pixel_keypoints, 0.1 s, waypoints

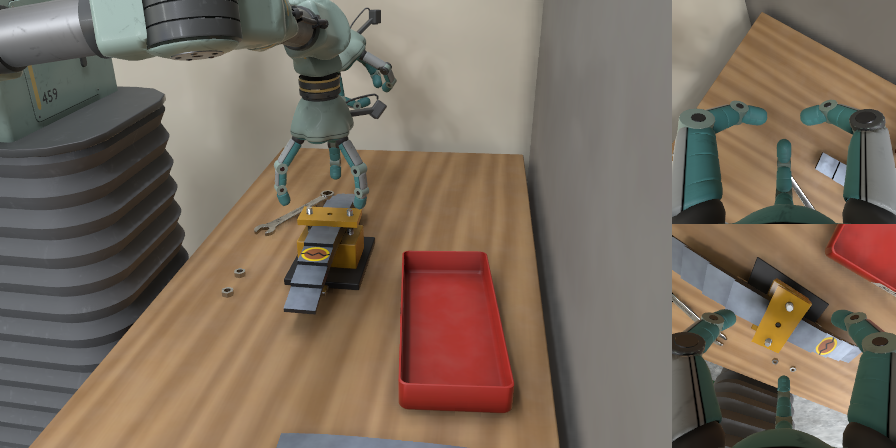R -15 -54 1005, 5 88 47, -21 47 -86, 116, tips 0 -67 147, 57 33 146, -57 33 147. L 85 -257 1273, 65 63 44, 59 -5 -80, 41, tips 0 28 133, 25 -14 133, -25 -14 133. Base. Camera 1368, -4 -90 -44

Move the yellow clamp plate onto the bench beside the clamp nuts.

R485350506498436496481484516t500508500i488493500m512493500 L503237500551300502533309498t500501499i501499501m500500500 B500500500
